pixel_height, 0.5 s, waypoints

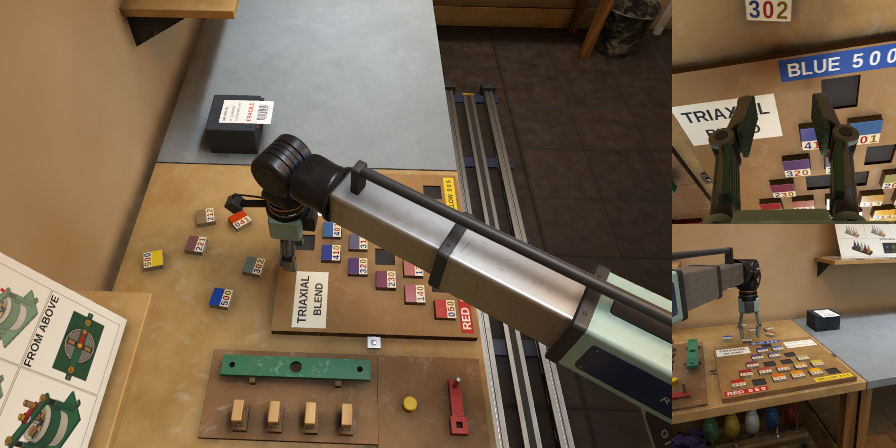R -76 779 527, 0 100 0, 15 0 99, 46. Base. Camera 842, 0 80 60, 100 0 0

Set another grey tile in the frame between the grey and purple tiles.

R250253051500509500500 B500500500
